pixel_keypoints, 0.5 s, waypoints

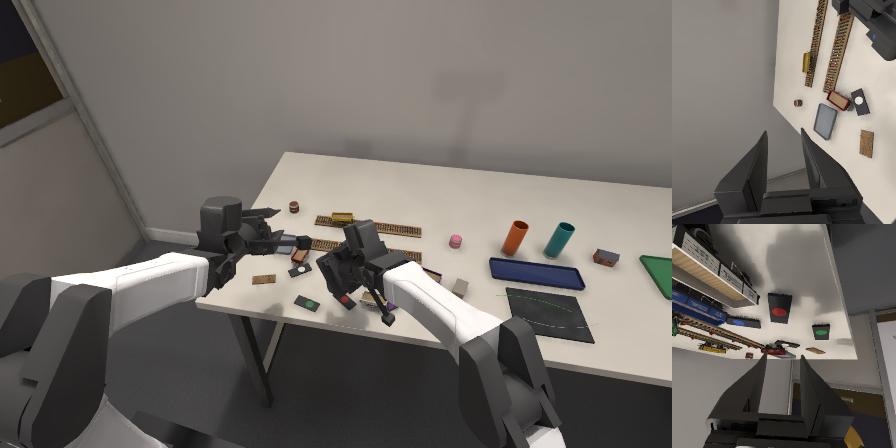R 5 146 811, -49 12 87, -74 47 -48, 44. L -126 -5 738, 14 -30 95, 12 95 28, 44. Camera 714, 0 -75 -66

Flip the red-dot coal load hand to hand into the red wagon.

R531601522512586518493607518 L423523500444514499440476501
